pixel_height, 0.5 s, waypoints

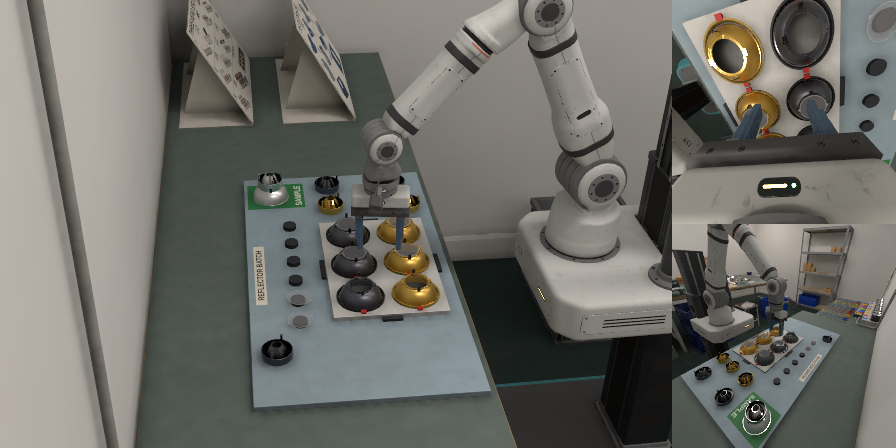R 86 1072 1584, 0 100 0, -100 0 5, 64. Base. Camera 1166, 0 54 84, 100 0 0

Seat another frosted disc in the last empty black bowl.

R306277062500538501500
